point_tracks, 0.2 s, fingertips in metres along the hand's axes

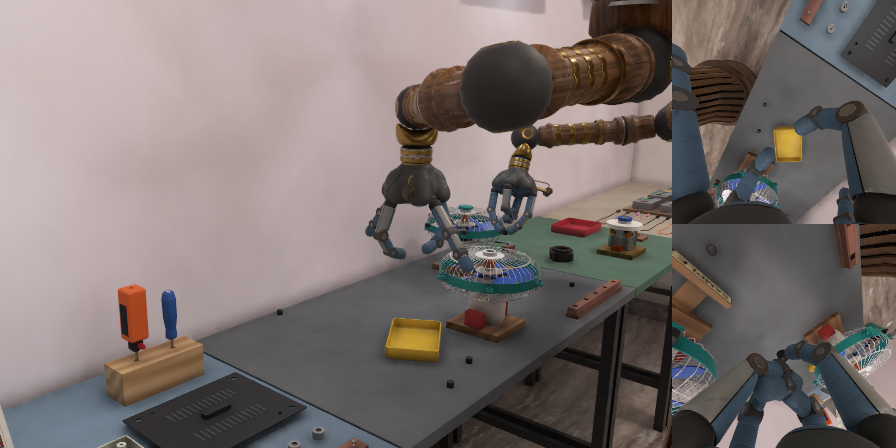R 496 12 1895, -24 96 -15, -50 -26 -82, 0, tips 0 20 146, 15 0 179, 0 -23 112, -15 1 179. L 150 61 1253, 1 97 24, -85 13 -51, 44, tips 0 32 163, 146 0 157, 0 -32 163, -146 0 157. Base. Camera 653, 0 -97 -24
0: (513.2, 188.1, 1.913)
1: (505.9, 228.0, 1.903)
2: (503.9, 226.3, 1.887)
3 thumb: (0.000, 0.020, 0.146)
4 index: (0.015, 0.000, 0.179)
5 middle: (0.000, -0.023, 0.112)
6 ring: (-0.015, 0.001, 0.179)
10: (414.4, 193.3, 1.225)
11: (399.7, 257.0, 1.237)
12: (425.7, 251.9, 1.269)
13 thumb: (0.000, 0.032, 0.163)
14 index: (0.146, 0.000, 0.157)
15 middle: (0.000, -0.032, 0.163)
16 ring: (-0.146, 0.000, 0.157)
base: (0.000, 0.000, 0.000)

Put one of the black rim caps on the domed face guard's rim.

0: (505.2, 191.4, 1.868)
1: (499.8, 232.4, 1.851)
2: (498.6, 230.5, 1.833)
3 thumb: (0.000, 0.031, 0.132)
4 index: (0.008, 0.000, 0.175)
5 middle: (0.000, -0.026, 0.113)
6 ring: (-0.007, 0.000, 0.174)
10: (414.4, 193.3, 1.225)
11: (399.8, 257.0, 1.237)
12: (425.7, 251.9, 1.270)
